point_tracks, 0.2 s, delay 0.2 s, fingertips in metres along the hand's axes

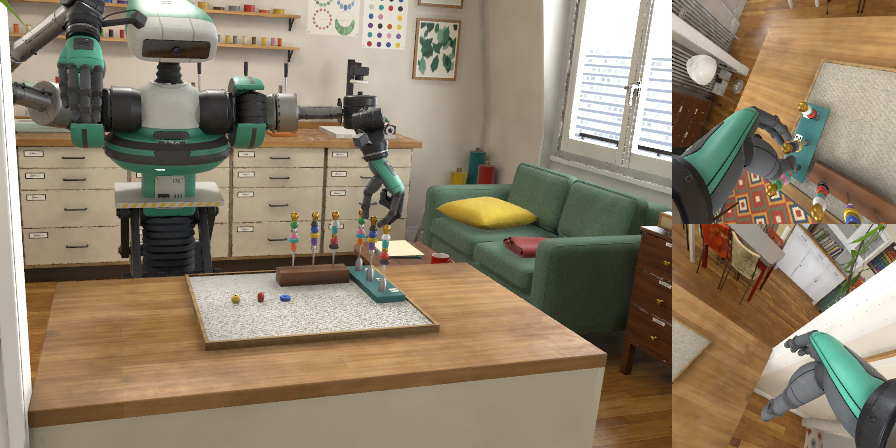R -443 -205 1264, -5 97 25, 30 25 -92, 96, tips 15 -12 123, 21 106 124, 4 106 125, -13 107 122, -28 104 102. L 89 -15 1607, -37 87 32, -88 -44 16, 24, tips 15 -27 124, 24 -66 125, 6 -67 125, -10 -40 66, -21 -39 59. Base. Camera 563, 5 -97 -25
0: (90.0, 43.1, 1.235)
1: (93.0, 107.7, 1.318)
2: (91.5, 114.4, 1.211)
3 thumb: (0.015, -0.012, 0.123)
4 index: (0.021, 0.106, 0.124)
5 middle: (0.004, 0.106, 0.125)
6 ring: (-0.013, 0.107, 0.122)
7 little: (-0.028, 0.104, 0.102)
10: (394.2, 170.4, 1.569)
11: (365.0, 212.5, 1.611)
12: (382.0, 220.9, 1.604)
13 thumb: (0.015, -0.027, 0.124)
14 index: (0.024, -0.066, 0.125)
15 middle: (0.006, -0.067, 0.125)
16 ring: (-0.010, -0.040, 0.066)
17 little: (-0.021, -0.039, 0.059)
base: (0.000, 0.000, 0.000)

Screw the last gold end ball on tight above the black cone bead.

0: (89.9, 43.0, 1.234)
1: (92.9, 107.6, 1.318)
2: (91.5, 114.4, 1.211)
10: (390.1, 167.6, 1.603)
11: (366.4, 214.4, 1.593)
12: (379.8, 218.9, 1.621)
13 thumb: (0.015, -0.028, 0.124)
14 index: (0.024, -0.067, 0.125)
17 little: (-0.021, -0.039, 0.060)
